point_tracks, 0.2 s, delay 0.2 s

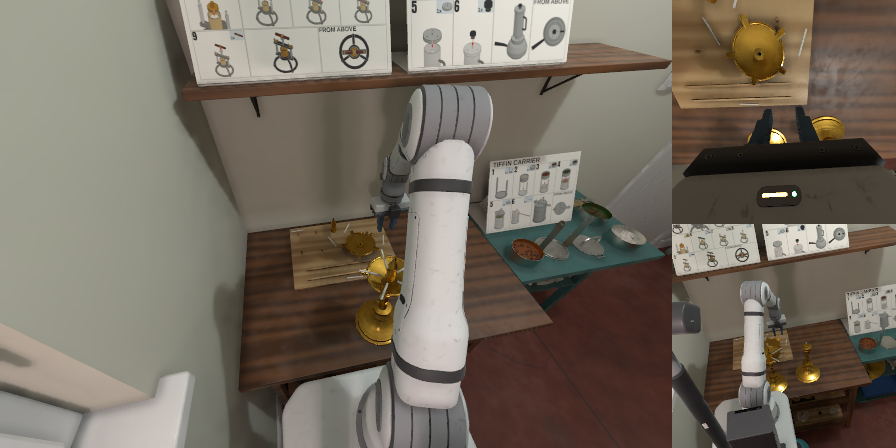R 166 9 877, 0 71 70, 97 -17 17, 33. Base. Camera 823, 0 -71 -71
0: (390.0, 197.8, 0.793)
1: (377.4, 227.1, 0.873)
2: (392.2, 224.5, 0.881)
base: (0.000, 0.000, 0.000)

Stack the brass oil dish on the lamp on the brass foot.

0: (367.5, 206.5, 0.888)
1: (357.8, 232.1, 0.968)
2: (371.3, 229.7, 0.977)
